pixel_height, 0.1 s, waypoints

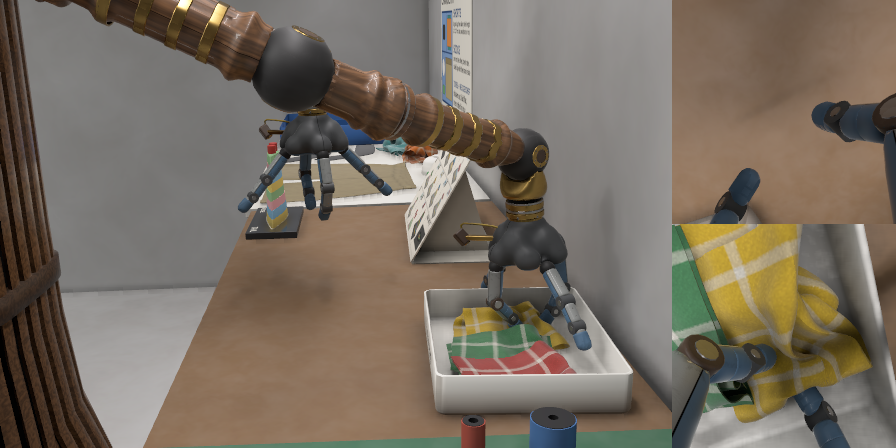R 302 496 1190, 7 100 0, 95 -7 31, 26, tips 0 -23 178, 146 0 157, 0 23 179, -146 0 157. L -52 348 1459, 0 100 0, -30 0 95, 70, tips 0 45 179, 144 0 159, 0 -45 179, -146 0 158. Base. Camera 522, -1 26 97, 100 4 0

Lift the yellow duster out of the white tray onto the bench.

R530321025499501500491t500503500i499500500m500494499r500500501 L316205174501501500501t500500500i503500497m500501500r501500500 B500500500
